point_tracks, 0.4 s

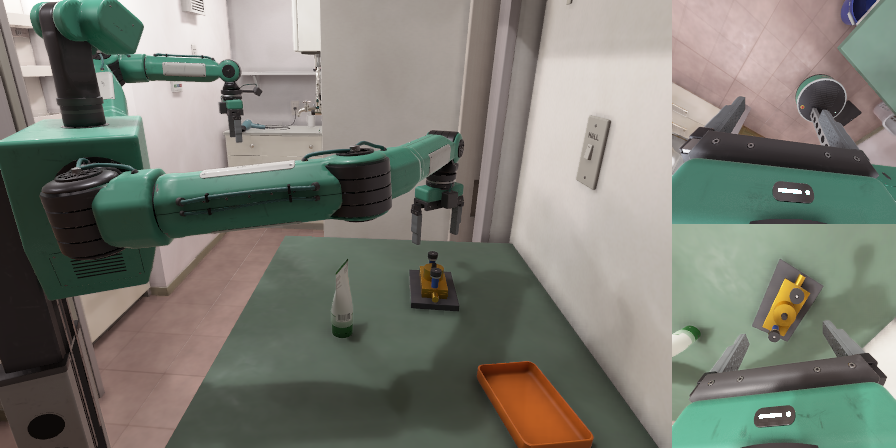R 240 24 1001, 1 94 35, 87 -18 47, 110. L -342 -299 1421, 1 93 36, 38 33 -86, 110. Base. Camera 1546, -1 -93 -36
0: (438.8, 184.4, 0.959)
1: (413.8, 238.3, 0.971)
2: (454.7, 227.8, 1.032)
10: (231.4, 98.5, 1.379)
11: (238.2, 138.0, 1.365)
12: (231.6, 132.5, 1.478)
base: (0.000, 0.000, 0.000)

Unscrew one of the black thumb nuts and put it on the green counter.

0: (438.6, 184.1, 0.965)
1: (418.7, 235.1, 0.991)
2: (450.1, 229.7, 1.022)
10: (231.4, 98.5, 1.378)
11: (238.3, 138.1, 1.365)
12: (231.6, 132.5, 1.478)
